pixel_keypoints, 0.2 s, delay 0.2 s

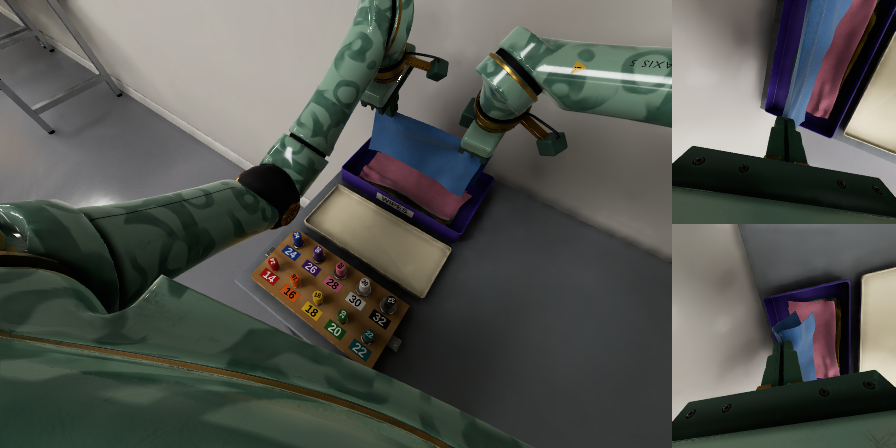R 266 -140 529, 26 18 95, -54 84 -1, 2. L 114 -239 590, 24 19 95, -54 84 -3, 2. Base. Camera 578, 0 -52 -86

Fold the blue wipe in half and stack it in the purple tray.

R659334500643381500639392500 L549265500552331500555322500
